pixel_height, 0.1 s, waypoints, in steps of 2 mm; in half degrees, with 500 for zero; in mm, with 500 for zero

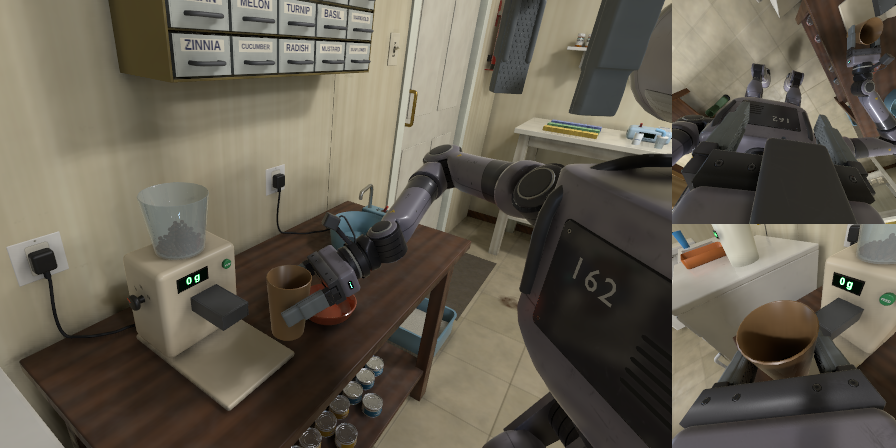R -62 406 537, -83 40 -38, -41 1 91, 71. L 163 24 317, 0 100 0, -16 0 99, 94. Camera 1282, 3 43 90, 100 -7 0

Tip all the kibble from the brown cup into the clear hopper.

R296323415501493500490 L545085629
